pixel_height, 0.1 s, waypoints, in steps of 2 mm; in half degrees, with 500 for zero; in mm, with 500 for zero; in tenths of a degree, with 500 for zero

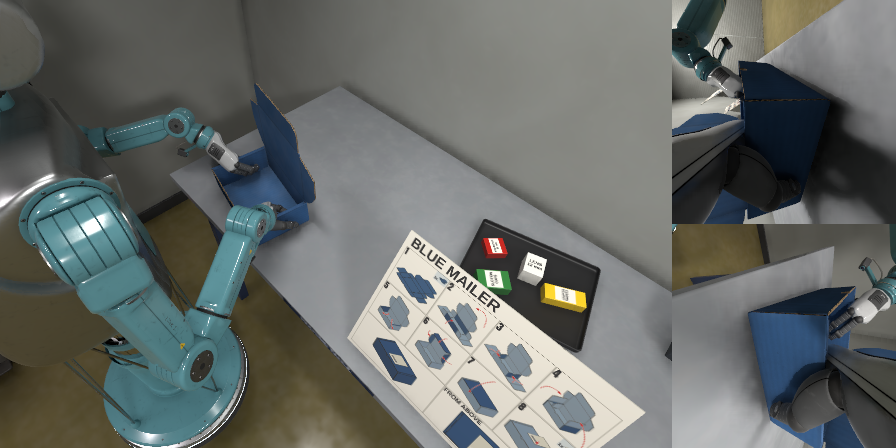R -104 807 638, 69 67 27, -52 20 83, 4, tips 14 39 123, 20 60 124, 4 58 124. L -235 802 840, 61 68 41, -55 -1 83, 4, tips 16 -36 123, 21 -55 125, 4 -56 124. Base. Camera 1622, 1 79 62, 100 -1 0

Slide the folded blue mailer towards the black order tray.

R302219407500508500496t503521491i500489495m501495497 L265162410500508500496t501481493i499512495m500507497 B500500500
